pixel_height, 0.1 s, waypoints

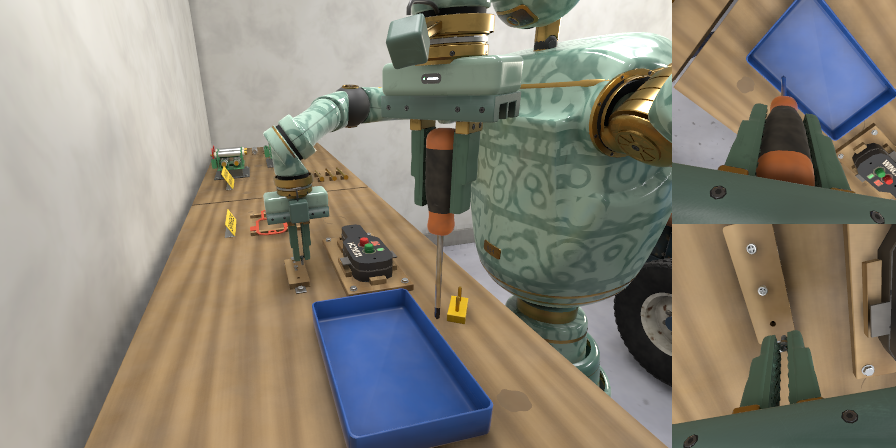R -80 310 669, 2 100 0, 97 -2 22, 8. L 96 112 358, 1 100 0, -69 0 73, 29. Base. Camera 375, -2 35 93, 100 5 0

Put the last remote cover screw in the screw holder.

R296258053500500501497 L441193264500500500471 B500500500
